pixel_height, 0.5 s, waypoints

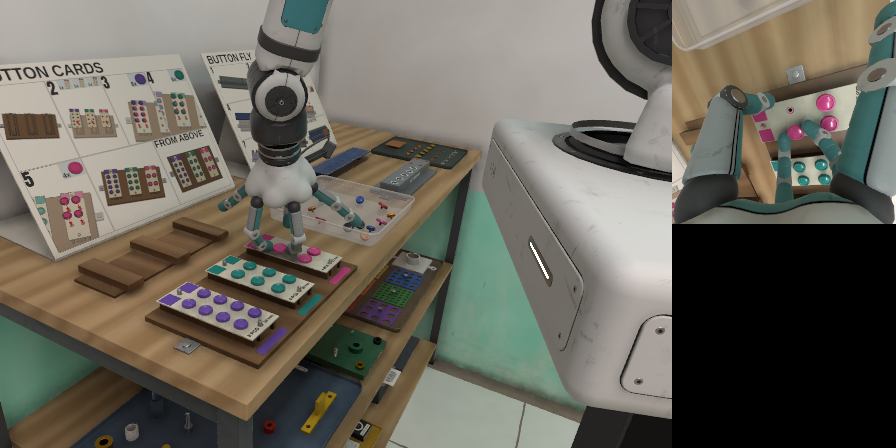R -57 347 719, 4 96 29, -13 29 -95, 48, tips 0 -31 147, 112 -37 129, 18 27 146, -18 27 146, -110 -36 132. Base. Camera 393, 3 41 91, 100 -8 0

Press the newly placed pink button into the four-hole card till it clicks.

R283230049500500500516t500492500i500500500m505506500r495506500l497499497
